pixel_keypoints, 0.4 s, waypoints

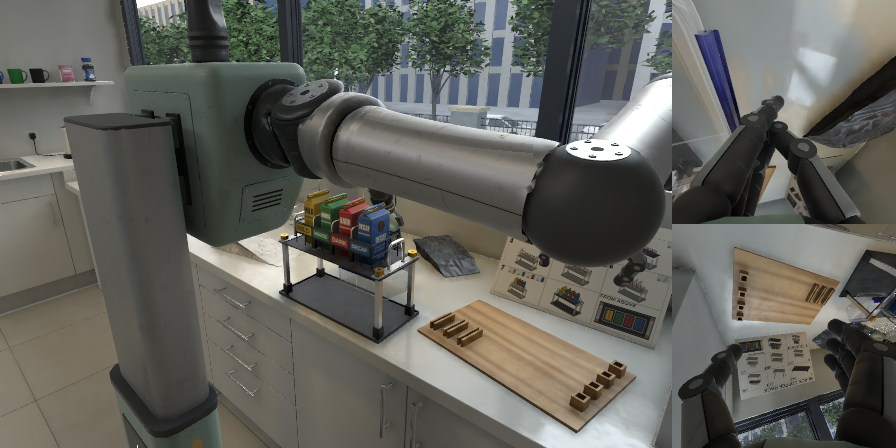R 425 69 726, 5 64 76, -85 -38 37, 98, tips 0 -59 145, 23 57 147, 0 57 147, -23 57 147. L 212 93 1421, 33 89 32, 67 -45 59, 0, tips 0 -21 141, 23 -9 156, 0 -34 158, -23 -10 156. Base. Camera 661, -2 -94 -34

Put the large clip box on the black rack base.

R777490500785581498708537501t500499500i500500500m500500500r500500500 L546498488558543488555548488t500487488i500500500m500509500r500499500 B500501500
